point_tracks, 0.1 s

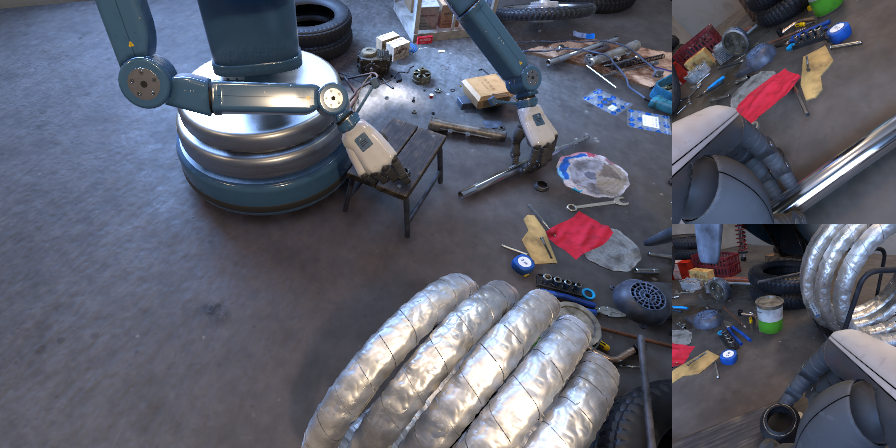R 180 -142 1144, 56 39 73, 32 71 -63, 21, tips 23 38 176, 22 97 177, 9 64 89, -15 61 79, -31 60 72. L 633 -203 1410, 2 68 73, -41 -66 63, 23, tips 22 -43 176, 30 -88 178, 6 -87 178, -17 -86 172, -39 -84 155. Camera 1002, -3 -64 -77
0: (379.0, 149.3, 1.057)
1: (396.8, 167.3, 1.157)
2: (402.9, 176.6, 1.131)
3: (0.023, 0.038, 0.176)
4: (0.022, 0.097, 0.177)
5: (0.009, 0.064, 0.089)
6: (-0.015, 0.061, 0.079)
7: (-0.031, 0.060, 0.072)
10: (531.6, 134.3, 1.323)
11: (515.6, 160.2, 1.424)
12: (524.3, 167.4, 1.397)
13: (0.022, -0.043, 0.176)
14: (0.030, -0.088, 0.178)
15: (0.006, -0.087, 0.178)
16: (-0.017, -0.086, 0.172)
17: (-0.039, -0.084, 0.155)

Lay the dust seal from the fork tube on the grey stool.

0: (378.9, 150.4, 1.061)
1: (397.5, 170.3, 1.157)
2: (401.4, 176.2, 1.140)
3: (0.022, 0.056, 0.172)
4: (0.024, 0.079, 0.173)
6: (-0.015, 0.062, 0.079)
7: (-0.030, 0.059, 0.072)
10: (535.4, 132.4, 1.325)
11: (523.3, 158.8, 1.423)
12: (529.1, 163.4, 1.405)
13: (0.024, -0.069, 0.168)
14: (0.029, -0.073, 0.173)
15: (0.006, -0.080, 0.175)
16: (-0.017, -0.083, 0.171)
